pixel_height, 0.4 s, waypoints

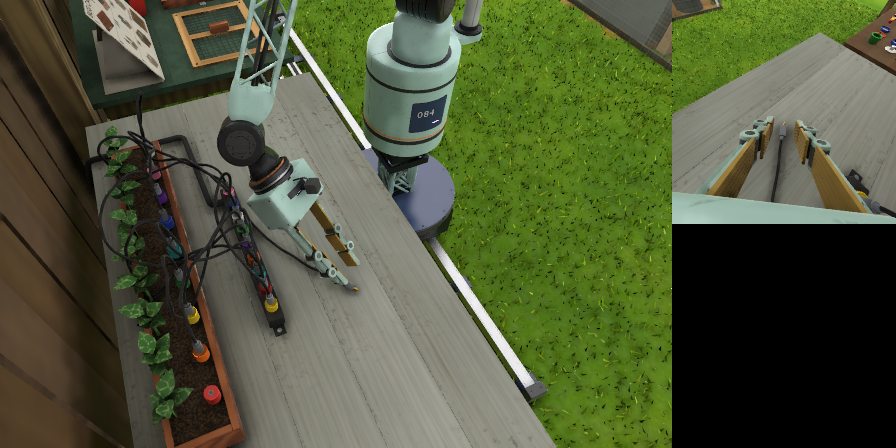R 11 861 565, 54 78 -31, -48 -1 -88, 42. Camera 930, 0 79 62, 100 0 0

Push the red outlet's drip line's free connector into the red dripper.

R342270051500500497500
